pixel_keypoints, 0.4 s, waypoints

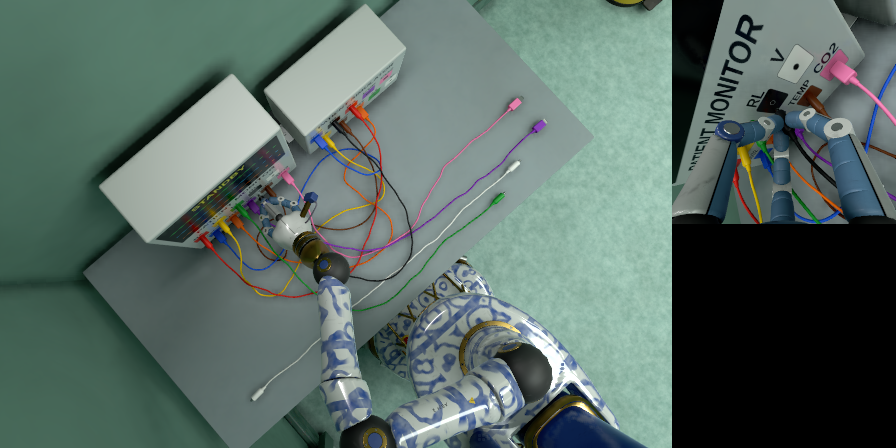R -156 -43 1162, -59 -55 60, 40 45 80, 6, tips 0 -9 144, 12 3 144, -11 3 145. Base. Camera 1274, 0 -8 -100

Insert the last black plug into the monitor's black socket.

R456509500426462503430468498t500502499i483496491m518496490
